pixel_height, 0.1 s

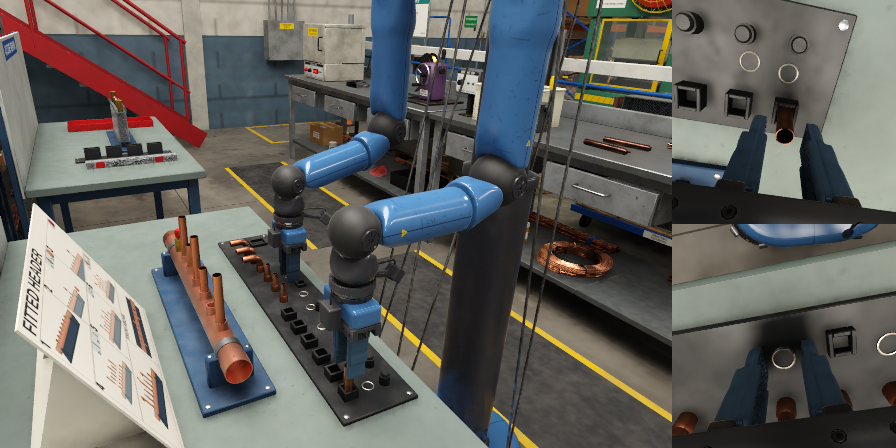R -98 547 1013, 0 100 0, 46 0 -89, 32. L 31 492 622, 0 100 0, 46 0 -89, 32. Base. Camera 555, 1 38 92, 100 -2 0

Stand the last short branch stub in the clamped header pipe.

R288272007500500500501 L348372041 B500500500
